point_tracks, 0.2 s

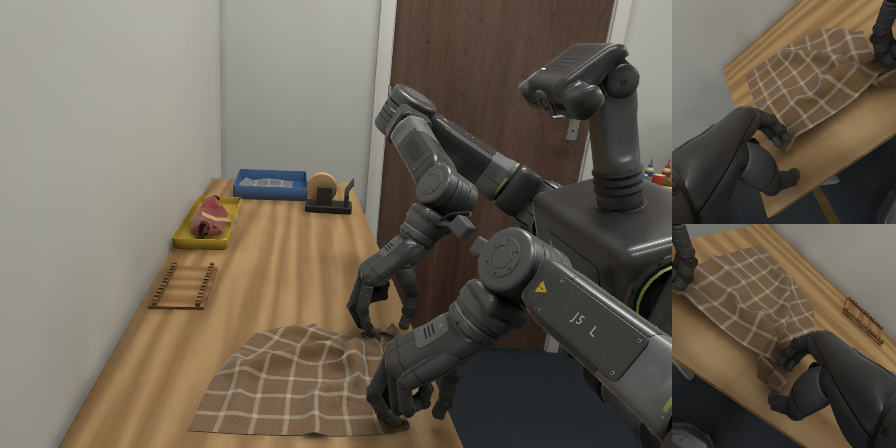R 79 155 838, 5 97 25, -98 9 -17, 39, tips 15 20 124, 24 73 125, 7 74 125, -10 41 64, -21 39 59. L 95 221 645, 4 92 40, 100 -2 -4, 38, tips 15 -20 124, 23 -73 125, 6 -73 125, -10 -40 66, -22 -40 58. Base. Camera 1231, 6 -95 -32
0: (383.7, 249.1, 0.807)
1: (403.8, 320.6, 0.843)
2: (367.3, 325.3, 0.832)
3: (0.015, 0.020, 0.124)
4: (0.024, 0.073, 0.125)
5: (0.007, 0.074, 0.125)
6: (-0.010, 0.041, 0.064)
7: (-0.021, 0.039, 0.059)
10: (417.0, 323.5, 0.596)
11: (439.2, 407.8, 0.643)
12: (390.4, 408.2, 0.646)
13: (0.015, -0.020, 0.124)
14: (0.023, -0.073, 0.125)
15: (0.006, -0.073, 0.125)
16: (-0.010, -0.040, 0.066)
17: (-0.022, -0.040, 0.058)
base: (0.000, 0.000, 0.000)

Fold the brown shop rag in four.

0: (383.7, 249.1, 0.807)
1: (403.7, 320.6, 0.843)
2: (367.4, 325.4, 0.832)
3: (0.015, 0.019, 0.124)
5: (0.007, 0.073, 0.125)
6: (-0.010, 0.040, 0.066)
7: (-0.021, 0.039, 0.060)
10: (416.8, 323.5, 0.596)
11: (439.1, 407.9, 0.643)
12: (390.1, 408.3, 0.646)
15: (0.006, -0.074, 0.125)
16: (-0.010, -0.041, 0.066)
17: (-0.021, -0.039, 0.060)
